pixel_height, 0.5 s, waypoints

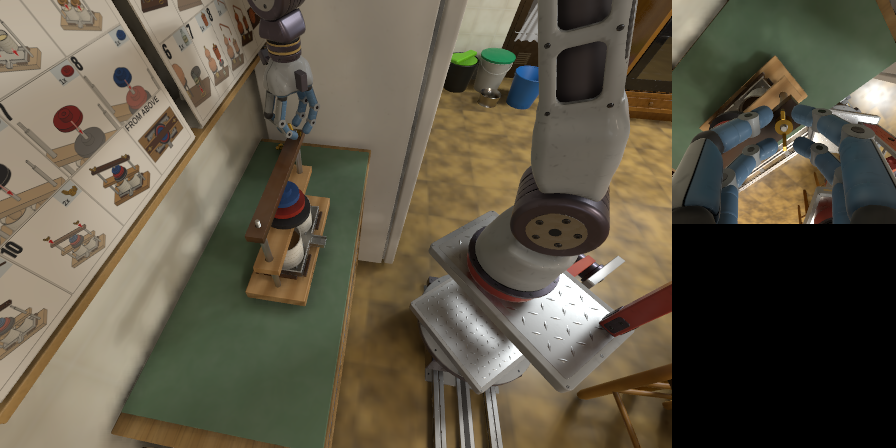R -91 395 578, 0 100 0, 75 0 66, 17, tips 18 -18 147, 18 15 146, -18 17 147, -18 -14 145. Base. Camera 688, 0 79 61, 100 0 0

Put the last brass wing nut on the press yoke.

R293120303499494501511t500495499i500505501m500505500r500492501
